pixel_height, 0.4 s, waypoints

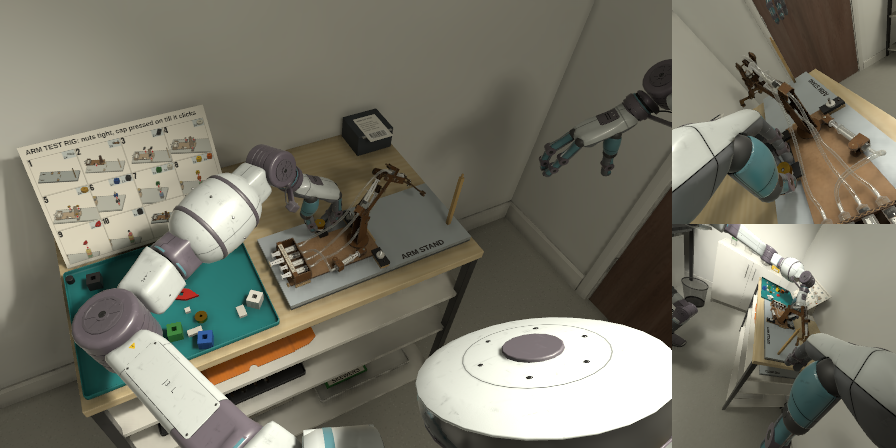R 605 792 902, -1 100 0, -100 -1 -1, 119, tips 21 -14 152, 30 130 154, 6 130 155. L -4 953 858, -1 100 0, -86 0 -50, 18, tips 24 -37 154, 33 -75 154, 9 -76 154. Base. Camera 1015, 3 75 67, 100 -4 0

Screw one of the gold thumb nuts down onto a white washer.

R576168222500500500500t500500500i500500500m500500500 L320221061499565499487t500500500i500499500m500501500 B500500500
